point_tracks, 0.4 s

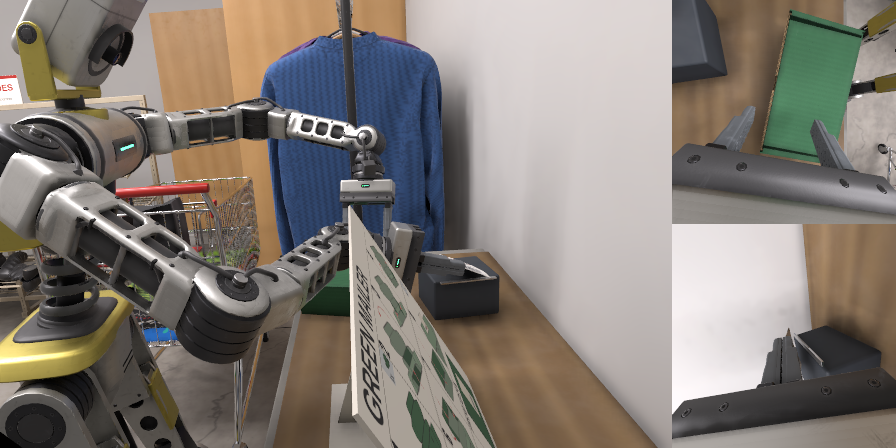R 201 73 817, 98 16 13, -19 95 24, 0. L 64 29 1033, -4 99 -11, -96 0 28, 73. Base. Camera 423, -7 -96 -27
0: (385.9, 255.6, 0.802)
1: (456.5, 260.9, 0.815)
2: (453.6, 272.0, 0.820)
10: (367.1, 180.7, 1.046)
11: (344.2, 236.3, 1.046)
12: (387.2, 236.9, 1.020)
base: (0.000, 0.000, 0.000)

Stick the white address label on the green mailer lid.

0: (377.6, 219.8, 0.784)
1: (450.0, 225.8, 0.797)
2: (447.0, 237.4, 0.802)
10: (366.9, 180.6, 1.046)
11: (344.2, 236.2, 1.046)
12: (387.2, 236.7, 1.020)
